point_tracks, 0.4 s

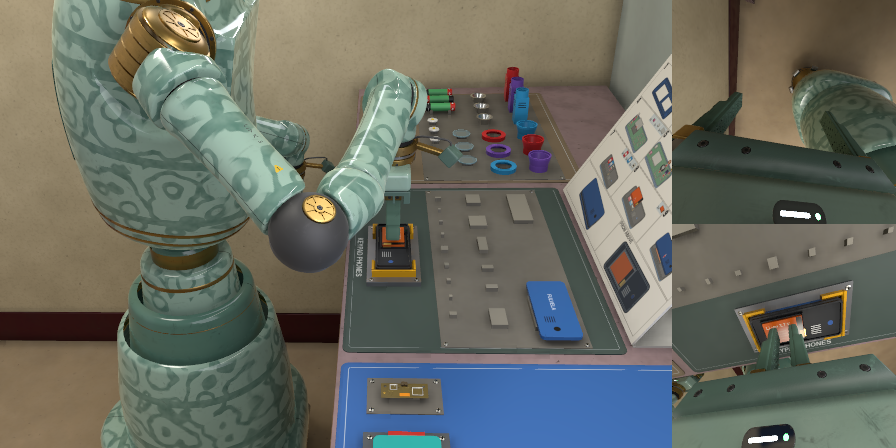R 88 7 1138, 3 86 51, -6 51 -86, 15. L -97 -4 1701, 3 86 51, -3 51 -86, 110. Base. Camera 1433, -4 -86 -51
0: (392.7, 157.1, 1.077)
1: (391.7, 221.6, 1.152)
2: (391.9, 233.1, 1.123)
10: (290.1, 174.9, 1.640)
11: (290.9, 235.8, 1.645)
12: (295.5, 207.5, 1.757)
base: (0.000, 0.000, 0.000)

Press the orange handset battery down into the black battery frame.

0: (392.8, 157.4, 1.078)
1: (391.9, 224.3, 1.147)
2: (392.0, 230.9, 1.130)
10: (290.1, 174.9, 1.640)
11: (290.9, 235.9, 1.645)
12: (295.5, 207.5, 1.757)
